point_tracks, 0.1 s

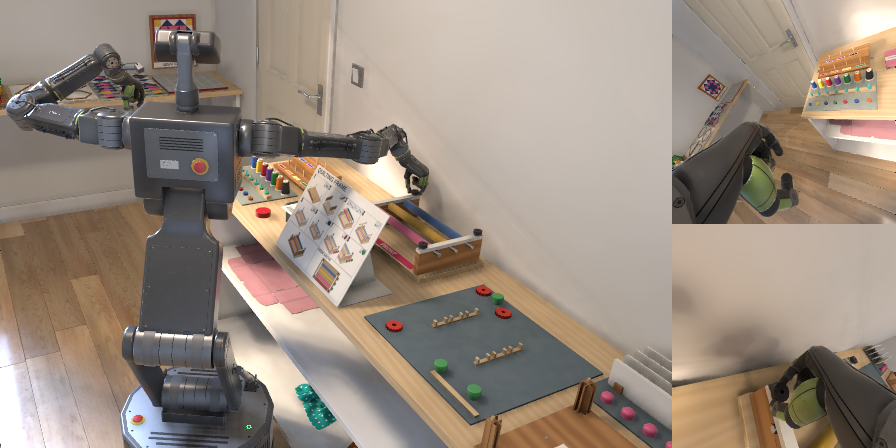R 284 -118 2394, -6 90 44, 96 17 -22, 14, tips 16 26 125, 15 65 126, 7 45 69, -10 42 62, -22 41 56. L -677 -385 2261, -5 90 44, -29 41 -86, 16, tips 17 -26 107, 17 -69 108, 6 -44 74, -10 -40 66, -22 -39 60. Base. Camera 1857, 6 -90 -44
0: (418.5, 158.3, 2.341)
1: (410.0, 189.1, 2.397)
2: (419.5, 190.7, 2.390)
3: (0.016, 0.026, 0.125)
4: (0.015, 0.065, 0.126)
5: (0.007, 0.045, 0.069)
6: (-0.010, 0.042, 0.062)
7: (-0.022, 0.041, 0.056)
10: (131.0, 73.3, 2.208)
11: (131.0, 110.1, 2.245)
12: (136.9, 107.4, 2.276)
13: (0.017, -0.026, 0.107)
14: (0.017, -0.069, 0.108)
15: (0.006, -0.044, 0.074)
16: (-0.010, -0.040, 0.066)
17: (-0.022, -0.039, 0.060)
base: (0.000, 0.000, 0.000)

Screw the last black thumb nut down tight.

0: (418.5, 158.2, 2.341)
1: (409.4, 189.0, 2.398)
2: (420.0, 190.7, 2.389)
3: (0.014, 0.023, 0.125)
4: (0.017, 0.068, 0.126)
5: (0.007, 0.045, 0.068)
17: (-0.021, -0.039, 0.059)
